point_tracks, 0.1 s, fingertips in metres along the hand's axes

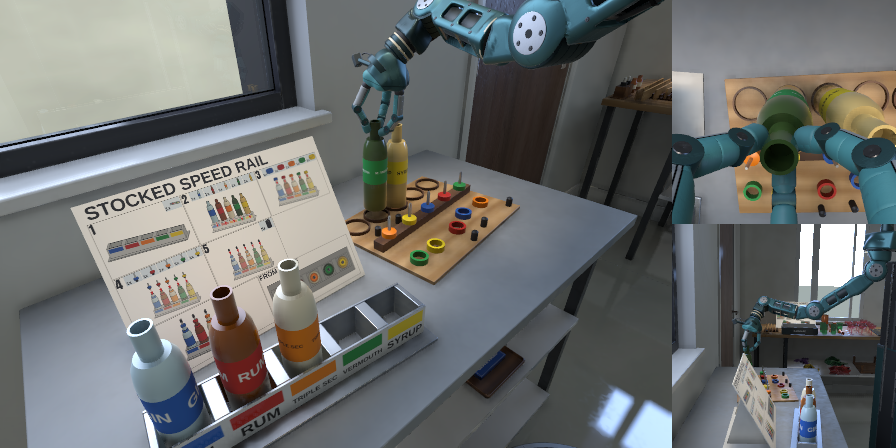R 93 -217 843, -11 78 62, 97 -4 22, 20, tips 0 -22 152, 15 9 152, -13 8 152. Base. Camera 503, -6 -85 -52
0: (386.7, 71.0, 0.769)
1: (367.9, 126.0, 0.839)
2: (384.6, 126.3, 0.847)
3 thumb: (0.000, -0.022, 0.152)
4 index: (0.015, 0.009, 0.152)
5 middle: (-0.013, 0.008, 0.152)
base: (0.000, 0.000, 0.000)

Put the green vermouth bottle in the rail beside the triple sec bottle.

0: (388.3, 50.3, 0.732)
1: (371.9, 109.7, 0.804)
2: (382.9, 110.0, 0.809)
3 thumb: (0.000, -0.009, 0.146)
4 index: (-0.002, -0.001, 0.142)
5 middle: (0.002, 0.000, 0.143)
